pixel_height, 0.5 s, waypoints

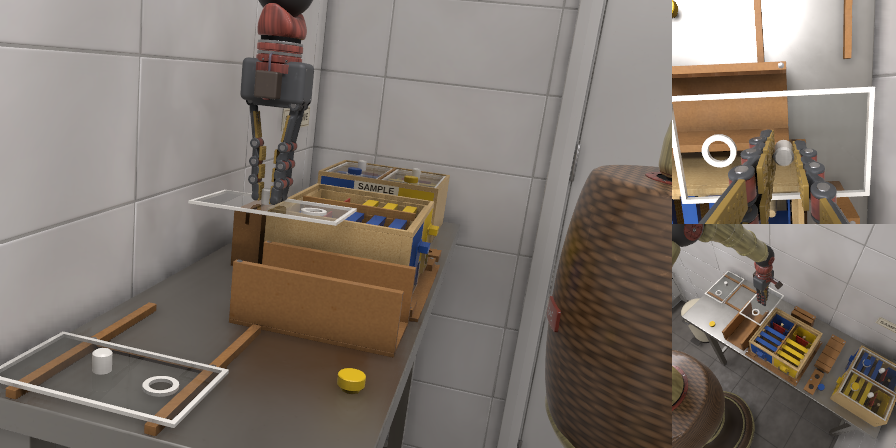R -78 181 922, 0 100 -3, -97 1 26, 19. Base. Camera 349, 3 24 97, 99 -11 0

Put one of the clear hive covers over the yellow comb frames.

R339170179497501498493 B500500500
